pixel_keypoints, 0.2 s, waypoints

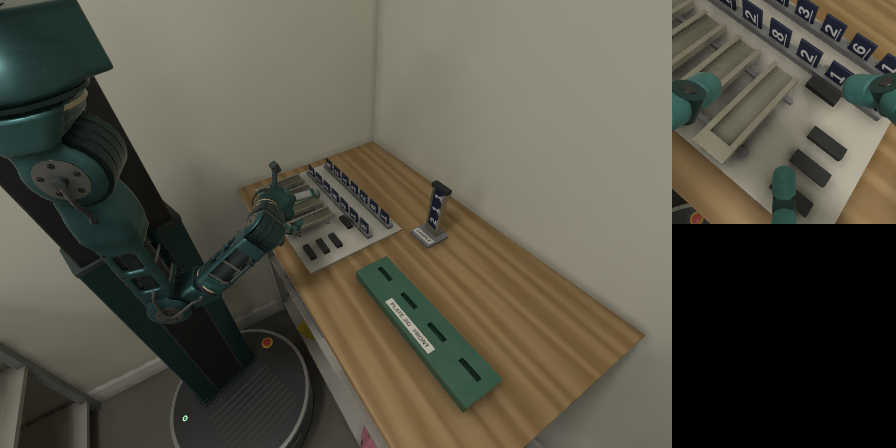R -96 -54 849, 42 -11 90, 75 60 -27, 87, tips 0 -53 152, 44 25 152, -44 25 152. Base. Camera 1551, -5 -72 -69

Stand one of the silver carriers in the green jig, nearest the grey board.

R445449526458450525478479525t500509500i484490498m517490498 B500500500
